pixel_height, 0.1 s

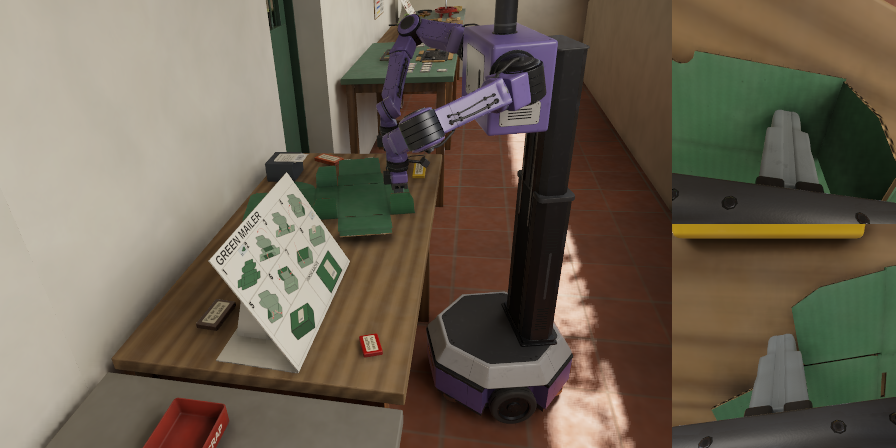R 141 750 1793, 0 100 0, -1 0 -100, 0. L 140 764 1497, 0 100 0, 0 0 -100, 0. Base. Camera 781, -4 48 88, 100 8 0

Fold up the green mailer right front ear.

R390169011500500500500 L398205011500500500500
